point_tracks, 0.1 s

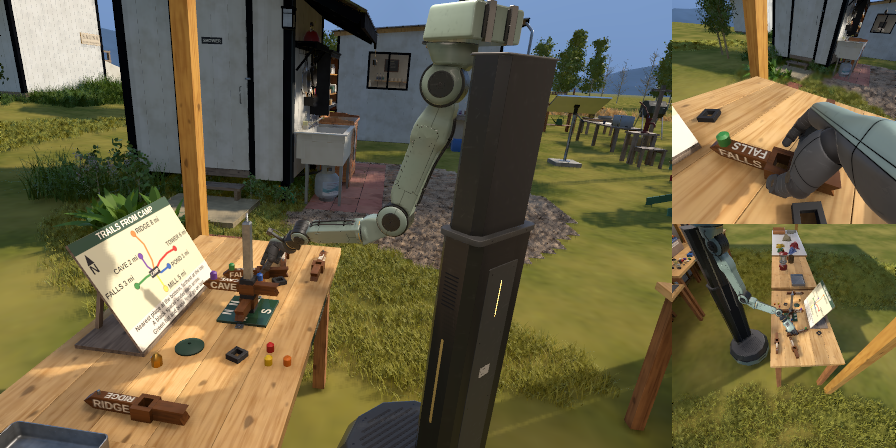R -278 161 1615, -55 81 22, -16 -36 92, 35, tips 20 19 149, 20 93 150, 8 53 90, -13 48 80. Base. Camera 740, 5 -94 -33
0: (278.8, 240.0, 1.589)
1: (262.6, 268.3, 1.590)
2: (262.5, 261.7, 1.641)
3: (0.020, 0.019, 0.149)
4: (0.020, 0.093, 0.150)
5: (0.008, 0.053, 0.090)
6: (-0.013, 0.048, 0.080)
base: (0.000, 0.000, 0.000)

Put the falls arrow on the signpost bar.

0: (278.5, 242.9, 1.593)
1: (262.4, 270.8, 1.597)
2: (262.4, 264.8, 1.643)
3: (0.020, 0.023, 0.149)
4: (0.020, 0.089, 0.150)
